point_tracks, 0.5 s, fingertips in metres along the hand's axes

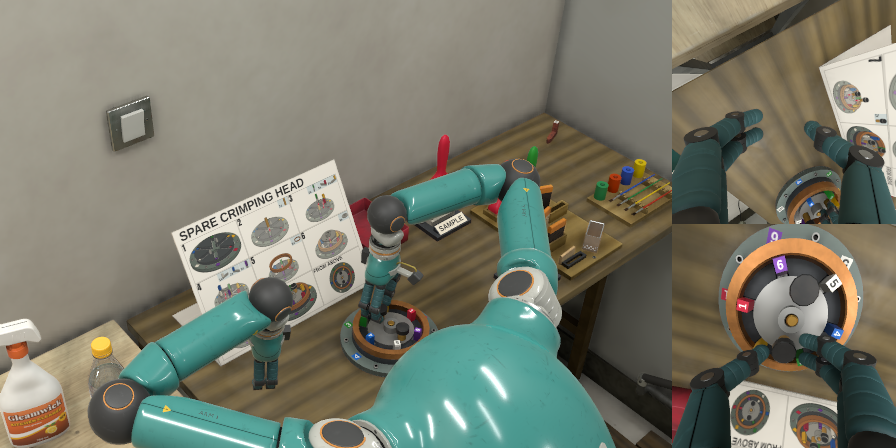R 89 166 1879, -2 78 63, -51 53 -68, 32, tips 0 -25 145, 12 24 146, -12 24 146. L -136 255 1715, -13 57 81, -14 -82 55, 45, tips 0 31 145, 12 -31 146, -12 -31 146. Base. Camera 2172, 2 -78 -63
0: (382.8, 260.7, 1.804)
1: (385.9, 298.4, 1.897)
2: (373.4, 313.9, 1.861)
3 thumb: (0.000, -0.025, 0.145)
4 index: (0.012, 0.024, 0.146)
5 middle: (-0.012, 0.024, 0.146)
10: (264.9, 332.0, 1.618)
11: (258.6, 347.3, 1.733)
12: (261.9, 379.8, 1.697)
13 thumb: (0.000, 0.031, 0.145)
14 index: (0.012, -0.031, 0.146)
15 middle: (-0.012, -0.031, 0.146)
base: (0.000, 0.000, 0.000)

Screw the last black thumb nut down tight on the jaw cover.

0: (382.8, 260.9, 1.804)
1: (371.8, 299.1, 1.895)
2: (388.1, 313.9, 1.863)
4 index: (0.012, 0.025, 0.146)
5 middle: (-0.012, 0.023, 0.146)
10: (264.9, 332.1, 1.618)
11: (258.7, 347.3, 1.734)
12: (262.0, 380.0, 1.697)
13 thumb: (0.000, 0.032, 0.145)
14 index: (0.012, -0.032, 0.146)
